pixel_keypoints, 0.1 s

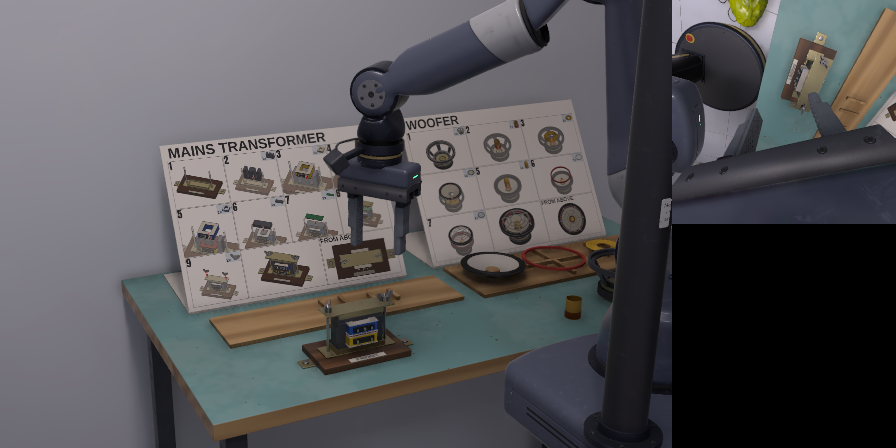R 61 25 1366, 0 94 34, -86 -18 48, 60. Base. Camera 689, 0 -94 -33

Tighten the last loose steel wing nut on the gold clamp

done
